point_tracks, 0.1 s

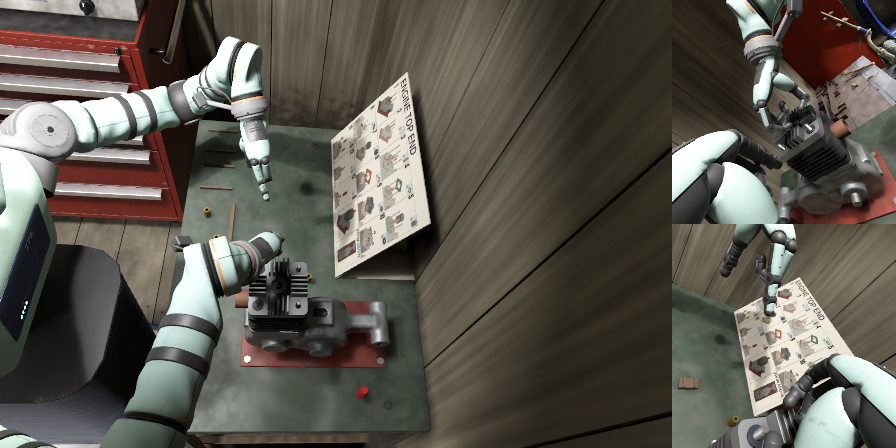R -128 64 814, -16 41 90, 70 -60 39, 15, tips 14 20 91, 14 58 92, 6 36 62. L -142 -80 868, -4 67 74, -41 -69 60, 59, tips 12 10 103, 12 -86 105, 5 -36 62. Base. Camera 1797, 13 -51 -85
0: (261.4, 233.3, 0.706)
1: (252.1, 266.9, 0.807)
2: (267.6, 254.0, 0.820)
3: (0.014, 0.020, 0.091)
4: (0.014, 0.058, 0.092)
5: (0.006, 0.036, 0.062)
10: (251.6, 124.8, 0.780)
11: (250.6, 165.9, 0.892)
12: (264.2, 193.0, 0.845)
13: (0.012, 0.010, 0.103)
14: (0.012, -0.086, 0.105)
15: (0.005, -0.036, 0.062)
base: (0.000, 0.000, 0.000)

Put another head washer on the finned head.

0: (258.0, 251.6, 0.685)
1: (250.5, 283.8, 0.786)
2: (265.6, 269.2, 0.800)
5: (0.006, 0.037, 0.062)
10: (257.3, 122.9, 0.809)
11: (255.4, 164.7, 0.917)
12: (271.2, 185.3, 0.881)
13: (0.012, -0.001, 0.101)
14: (0.012, -0.077, 0.100)
